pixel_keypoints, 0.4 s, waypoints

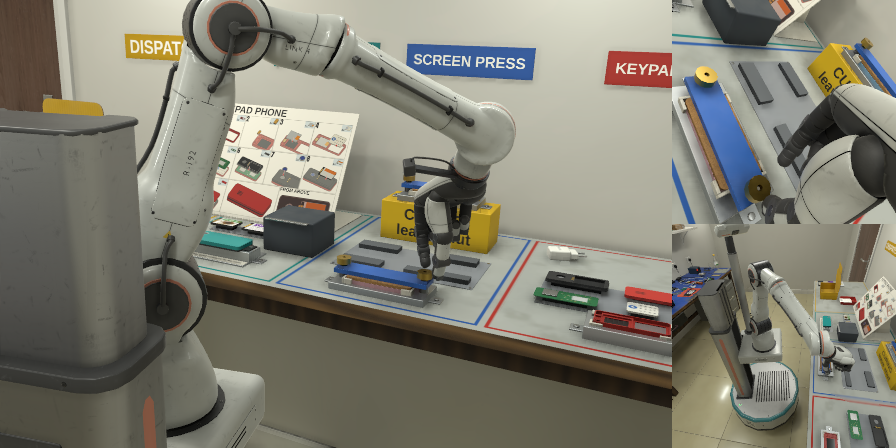R 172 71 1180, -3 96 29, -19 -29 94, 21, tips 19 37 176, 21 98 178, 9 61 105, -14 58 94, -30 56 85. Base. Camera 463, 2 -96 -29

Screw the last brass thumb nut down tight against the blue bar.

R592467480592572478584559483t502498501i499500499m500501500l500500500 B499500500
